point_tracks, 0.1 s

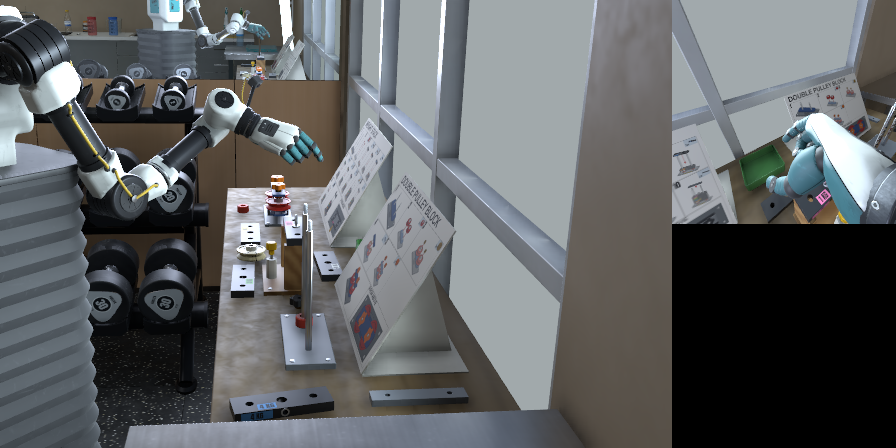R -66 -153 1809, 55 56 61, 71 6 -70, 39, tips 15 10 124, 16 84 126, 6 43 74, -10 40 66, -21 39 59. Base. Camera 661, 2 -95 -30
0: (274.5, 122.5, 1.735)
1: (297.3, 156.1, 1.830)
2: (314.9, 156.1, 1.788)
3: (0.015, 0.010, 0.124)
4: (0.016, 0.084, 0.126)
5: (0.006, 0.043, 0.074)
6: (-0.010, 0.040, 0.066)
7: (-0.021, 0.039, 0.059)
base: (0.000, 0.000, 0.000)

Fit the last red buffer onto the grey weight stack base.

0: (274.2, 122.5, 1.733)
1: (297.0, 156.0, 1.828)
2: (314.8, 156.1, 1.786)
6: (-0.010, 0.040, 0.065)
7: (-0.021, 0.040, 0.059)
base: (0.014, 0.018, 0.079)
